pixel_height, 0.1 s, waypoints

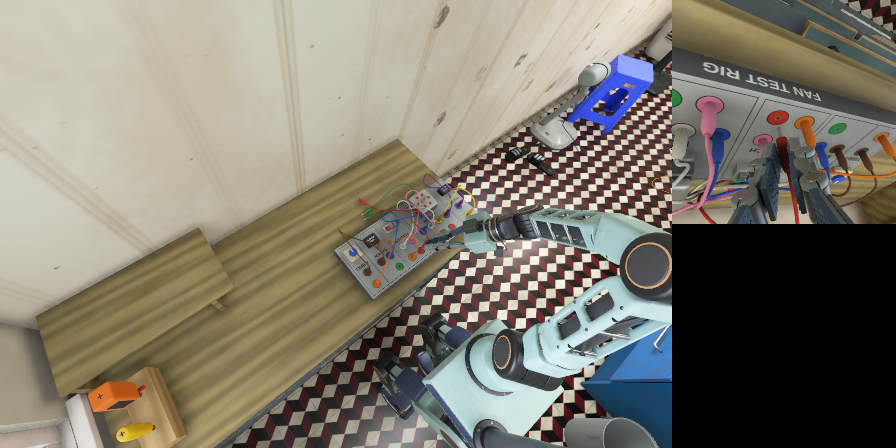R 332 851 392, -62 78 13, -24 -3 -97, 11. Base. Camera 952, 4 88 47, 100 -4 0

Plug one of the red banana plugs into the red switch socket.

R430243095499501500489 B500499500
